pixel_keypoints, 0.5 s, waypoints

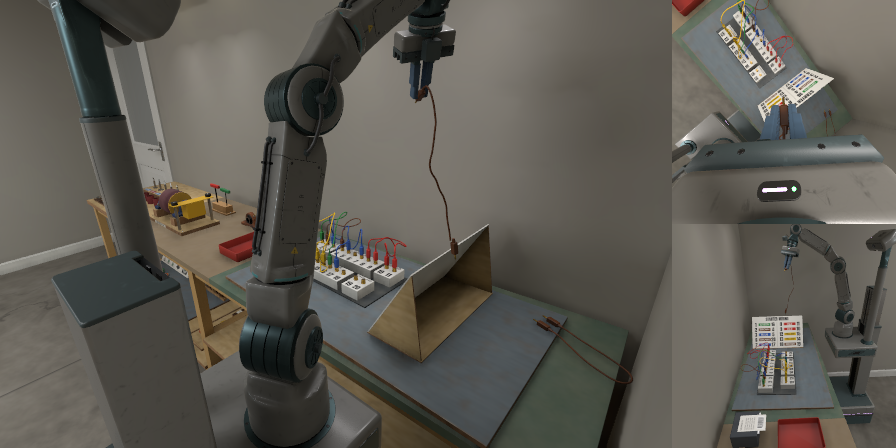R 180 -287 774, 6 72 69, 97 -22 14, 12. Base. Camera 629, -4 -93 -36

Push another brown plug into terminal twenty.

R489236550488326521496324525 B500500500
